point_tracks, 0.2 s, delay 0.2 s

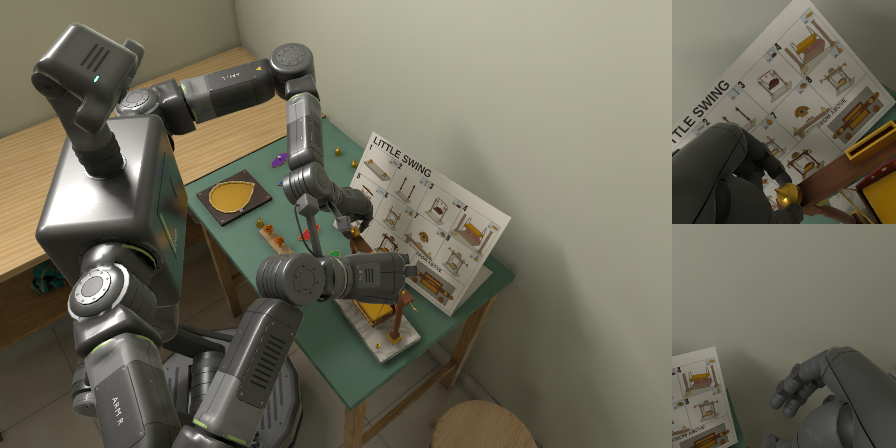R 83 72 817, 21 10 97, 98 -5 -21, 22, tips 15 28 125, 24 65 126, 7 65 125, -10 40 66, -22 39 60. L 40 17 1101, 0 64 77, -84 41 -35, 6, tips 15 -34 124, 16 -66 125, 7 -44 63, -10 -42 56, -22 -41 51. Base. Camera 1110, 0 -63 -77
0: (375.2, 265.0, 0.701)
1: (372.5, 266.8, 0.822)
2: (397.5, 266.0, 0.813)
3: (0.015, 0.028, 0.125)
4: (0.024, 0.065, 0.126)
5: (0.007, 0.065, 0.125)
6: (-0.010, 0.040, 0.066)
7: (-0.022, 0.039, 0.060)
10: (354.8, 193.8, 1.008)
11: (348.2, 232.9, 1.096)
12: (357.7, 228.1, 1.105)
13: (0.015, -0.034, 0.124)
14: (0.016, -0.066, 0.125)
15: (0.007, -0.044, 0.063)
16: (-0.010, -0.042, 0.056)
17: (-0.022, -0.041, 0.051)
base: (0.000, 0.000, 0.000)

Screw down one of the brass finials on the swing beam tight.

0: (375.1, 264.7, 0.701)
1: (372.4, 266.7, 0.822)
2: (397.5, 265.8, 0.813)
7: (-0.021, 0.039, 0.060)
10: (354.8, 193.8, 1.008)
11: (346.8, 233.6, 1.095)
12: (359.0, 227.4, 1.106)
13: (0.015, -0.030, 0.124)
14: (0.016, -0.070, 0.125)
15: (0.007, -0.045, 0.065)
16: (-0.010, -0.042, 0.058)
17: (-0.021, -0.041, 0.053)
